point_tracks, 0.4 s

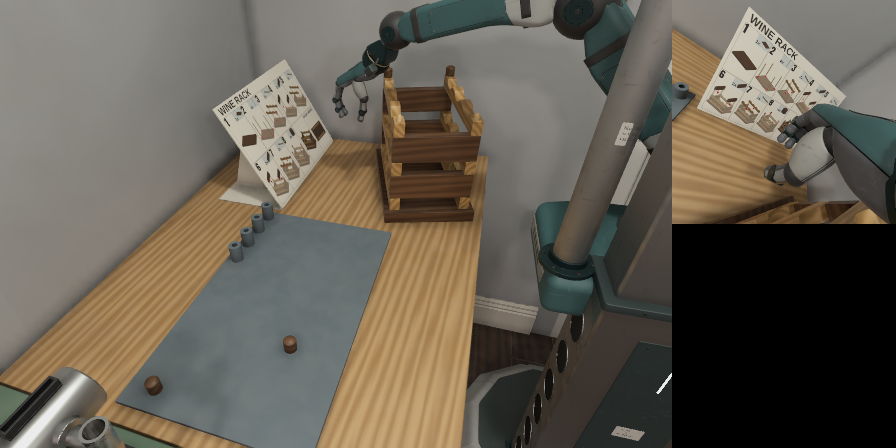R 39 -279 1079, 3 80 60, -78 -35 51, 40, tips 15 19 125, 21 74 126, 4 75 125. Base. Camera 1403, -3 -80 -60
0: (349.6, 64.7, 1.007)
1: (360.0, 115.7, 1.063)
2: (340.9, 110.6, 1.094)
3: (0.015, 0.019, 0.125)
4: (0.021, 0.074, 0.126)
5: (0.004, 0.075, 0.125)
base: (0.000, 0.000, 0.000)

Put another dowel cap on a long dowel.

0: (346.3, 76.0, 1.008)
1: (356.9, 126.3, 1.065)
2: (337.7, 121.0, 1.095)
4: (0.021, 0.074, 0.125)
